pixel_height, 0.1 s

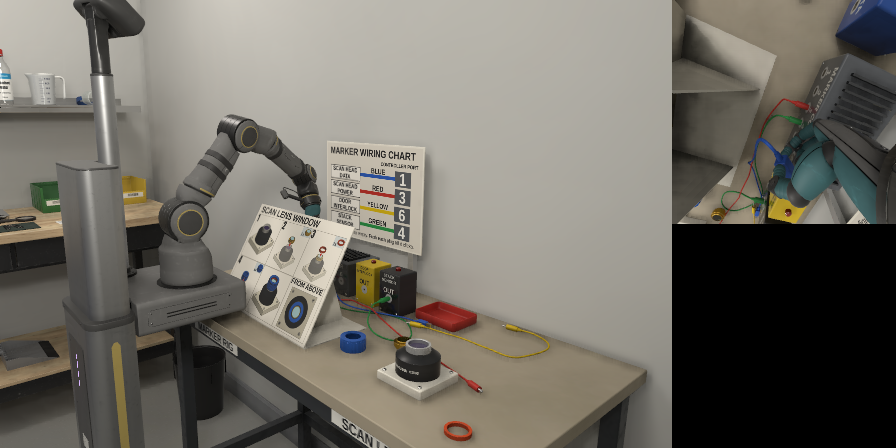R -55 365 1508, 27 37 -89, 5 92 40, 3, tips 14 27 91, 15 49 92, 6 37 53. Base. Camera 531, 0 21 98, 100 0 0

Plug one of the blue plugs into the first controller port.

R313240157492483500497t502520488i504481486m500500500
